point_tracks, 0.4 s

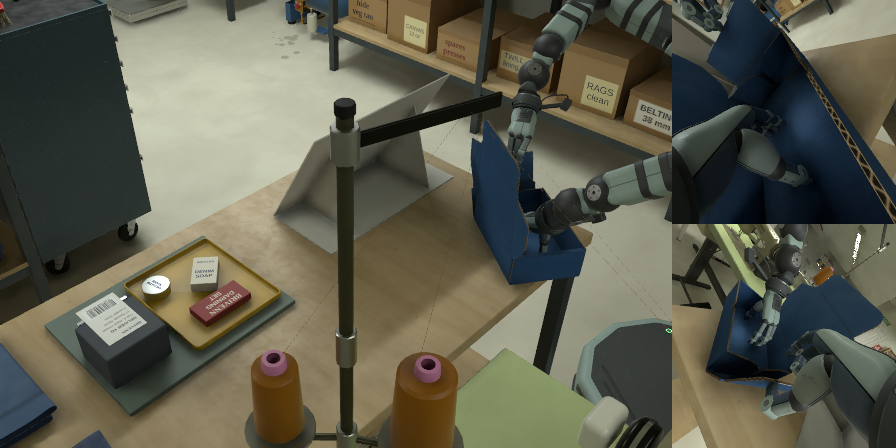R 413 -139 1589, -7 91 40, -35 35 -87, 29, tips 13 11 90, 13 67 91, 5 37 62, -9 34 56. L 412 51 1514, -1 80 61, 43 55 -71, 72, tips 12 1 105, 17 -82 106, 4 -85 105, -11 -84 102. Base. Camera 1808, -1 -79 -61
0: (529.0, 108.7, 1.541)
1: (520.5, 158.1, 1.610)
2: (517.8, 164.1, 1.568)
3: (0.013, 0.011, 0.090)
4: (0.013, 0.067, 0.091)
5: (0.005, 0.037, 0.062)
6: (-0.009, 0.034, 0.056)
10: (538.2, 201.2, 1.442)
11: (541.8, 259.6, 1.482)
12: (514.8, 234.9, 1.547)
13: (0.012, 0.001, 0.105)
14: (0.017, -0.082, 0.106)
15: (0.004, -0.085, 0.105)
16: (-0.011, -0.084, 0.102)
base: (0.000, 0.000, 0.000)

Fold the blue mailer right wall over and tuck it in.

0: (527.7, 108.8, 1.521)
1: (521.2, 155.8, 1.600)
2: (517.3, 163.9, 1.561)
3: (0.013, 0.012, 0.090)
4: (0.013, 0.068, 0.091)
5: (0.005, 0.037, 0.063)
6: (-0.009, 0.034, 0.055)
10: (538.6, 211.7, 1.450)
11: (543.7, 269.7, 1.488)
12: (516.0, 244.6, 1.556)
13: (0.012, 0.003, 0.105)
15: (0.004, -0.086, 0.106)
16: (-0.011, -0.083, 0.102)
